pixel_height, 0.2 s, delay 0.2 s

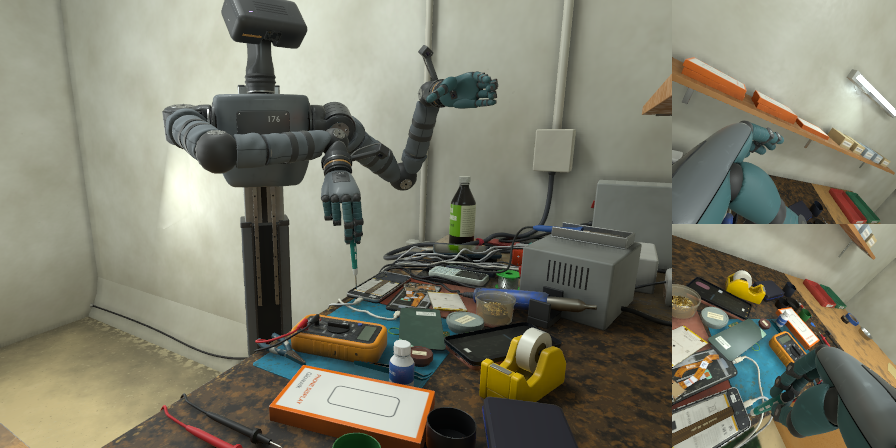R 30 214 845, 6 99 -11, 7 -11 -99, 2, tips 14 37 124, 25 55 126, 6 53 125, -10 42 57, -22 41 52. L 250 -69 923, -39 24 -89, -87 23 44, 96, tips 15 12 123, 21 -106 124, 4 -106 125, -13 -107 122, -28 -104 102. Camera 342, 0 22 98, 100 1 0

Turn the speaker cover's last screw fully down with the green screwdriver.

R351235130500428500498t501507498i499495498m500498499r500500500l501499501 L457090411500500500500
